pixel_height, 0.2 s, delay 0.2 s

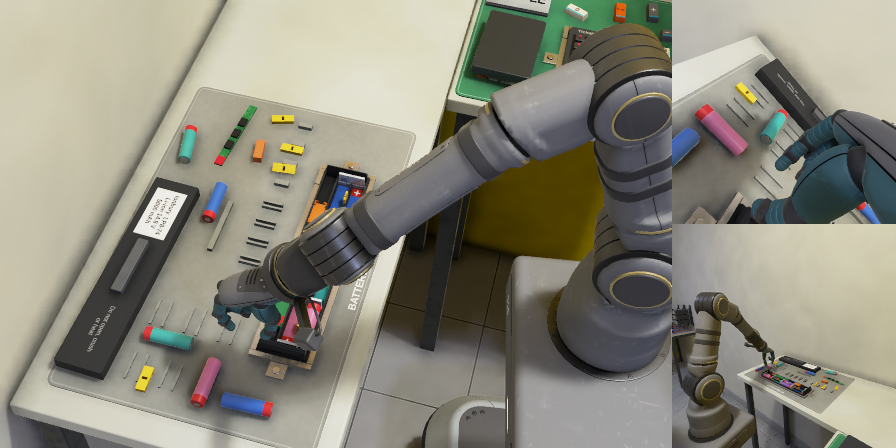R -89 991 602, 1 100 1, -96 1 28, 18, tips 13 18 104, 13 61 106, 6 36 62. Base. Camera 1049, 1 80 61, 100 -1 0

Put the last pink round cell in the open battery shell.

R207353045499500501501t501500500i500500500m500500499 B500500500
